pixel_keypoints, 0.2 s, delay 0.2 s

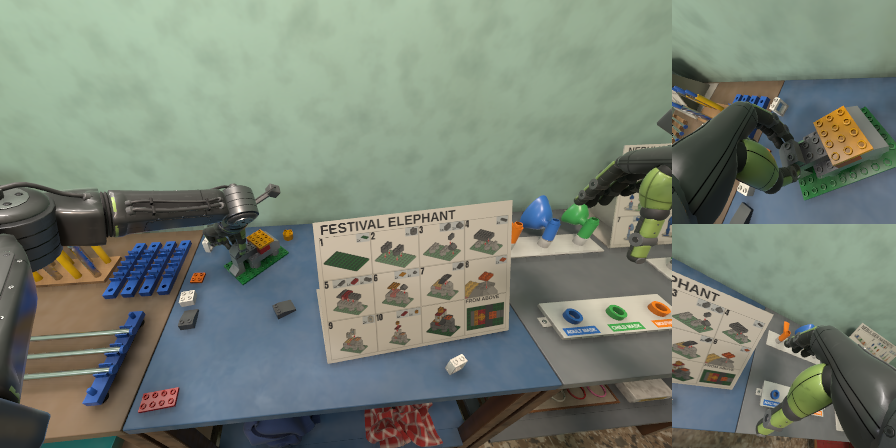R 375 -2 375, 0 77 64, 16 -63 76, 96, tips 15 -12 123, 21 106 124, 4 106 125, -13 107 122, -28 104 102. L -262 61 716, 0 75 66, 79 41 -47, 27, tips 15 -25 124, 24 -66 125, 6 -67 125, -11 -43 56, -22 -41 51. Base. Camera 597, 0 -76 -65

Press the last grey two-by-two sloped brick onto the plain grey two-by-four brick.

R839371500 L389482504404539508396530499t501500500i500500501m500501500r500500500l501500500 B500500500
